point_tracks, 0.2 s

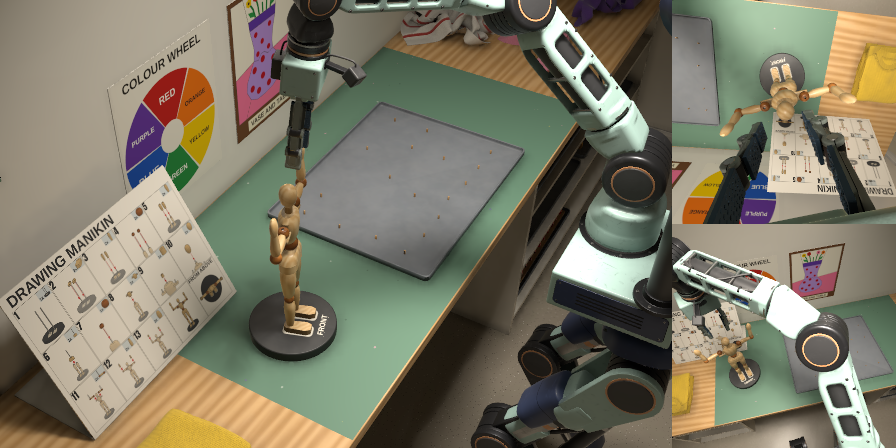R -62 -127 1520, -11 74 66, -18 64 -74, 50. Base. Camera 1339, 0 -76 -65
0: (303.2, 83.2, 1.440)
1: (301.2, 132.8, 1.546)
2: (292.3, 157.6, 1.494)
base: (0.000, 0.000, 0.000)

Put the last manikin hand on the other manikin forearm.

done
